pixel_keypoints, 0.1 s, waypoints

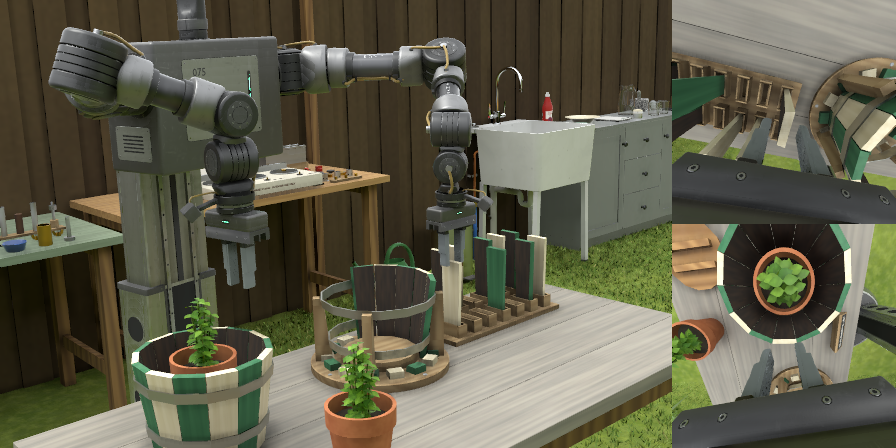R -164 95 1474, 5 97 22, -75 -10 65, 30. L 256 76 1886, 4 97 22, -77 17 -61, 34. Base. Camera 684, -4 -97 -22

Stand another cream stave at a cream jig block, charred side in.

R399480500 L613482502606565502622556502 B500500500
